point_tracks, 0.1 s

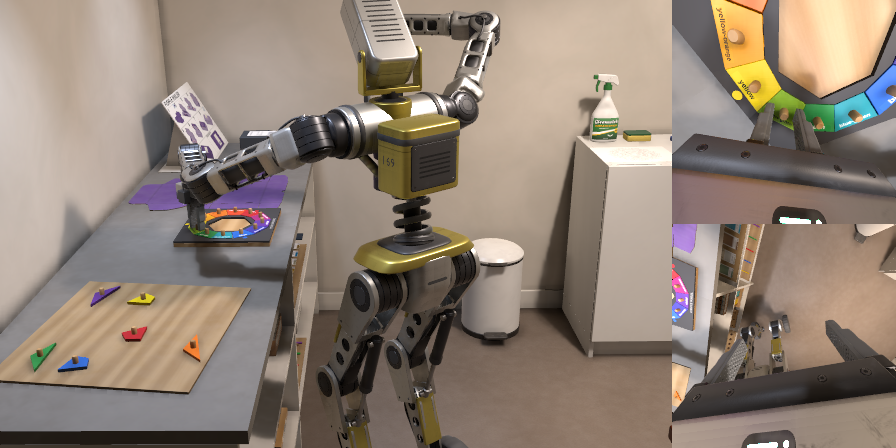R 141 -379 2264, 3 94 35, 83 -22 51, 110. L -399 2 2199, 3 94 35, 72 22 -66, 28. Base. Camera 794, -3 -94 -35
0: (382.3, 54.2, 2.223)
1: (364.9, 98.2, 2.231)
2: (399.9, 92.4, 2.298)
10: (192.3, 184.0, 2.157)
11: (201.4, 225.7, 2.183)
12: (191.5, 222.0, 2.214)
base: (0.000, 0.000, 0.000)

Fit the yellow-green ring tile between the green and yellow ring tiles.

0: (382.3, 54.2, 2.223)
1: (364.9, 98.1, 2.231)
2: (399.9, 92.4, 2.298)
10: (192.3, 183.8, 2.157)
11: (201.4, 225.5, 2.183)
12: (191.5, 221.8, 2.214)
